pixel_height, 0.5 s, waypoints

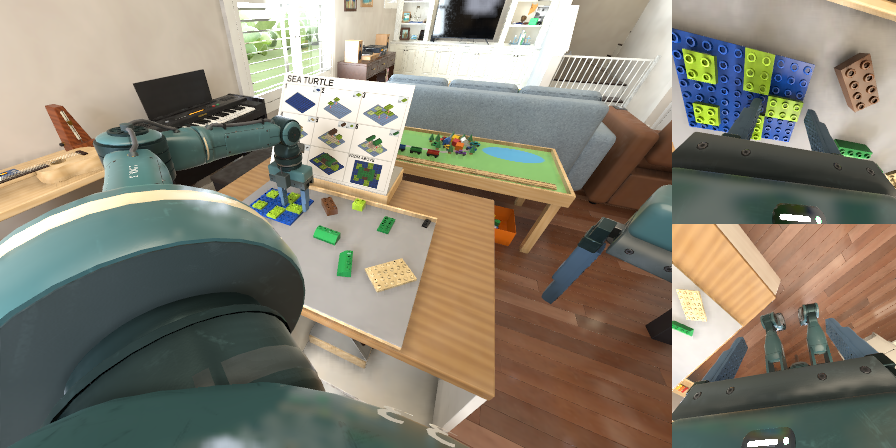R 260 217 107, 0 100 0, 61 0 -79, 110. L -118 426 597, 1 100 0, 89 -1 -45, 61. Base. Head 52 40. Camera 465, 0 64 77, 100 0 0

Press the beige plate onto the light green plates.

R633335247 L312209057500518500500
